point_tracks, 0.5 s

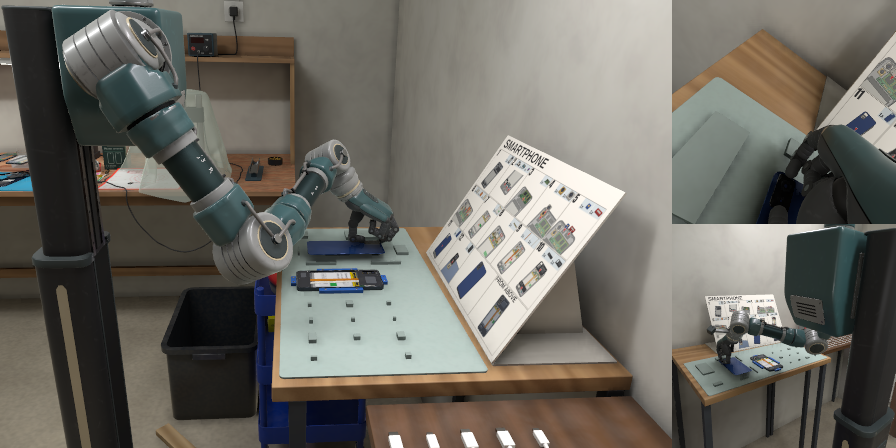R 80 45 1198, -3 92 40, 100 0 7, 18, tips 17 24 107, 17 69 108, 6 45 62, -10 43 56, -22 42 51. Base. Camera 1306, 2 -94 -33
0: (374.4, 192.6, 1.150)
1: (362.6, 243.4, 1.197)
2: (379.7, 243.4, 1.199)
3: (0.017, 0.024, 0.107)
4: (0.017, 0.069, 0.108)
5: (0.006, 0.045, 0.062)
6: (-0.010, 0.043, 0.056)
7: (-0.022, 0.042, 0.051)
base: (0.000, 0.000, 0.000)

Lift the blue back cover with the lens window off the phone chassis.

0: (374.2, 195.1, 1.151)
1: (365.7, 245.7, 1.198)
2: (376.0, 245.8, 1.200)
3: (0.017, 0.027, 0.106)
4: (0.018, 0.065, 0.107)
5: (0.006, 0.044, 0.063)
7: (-0.021, 0.041, 0.051)
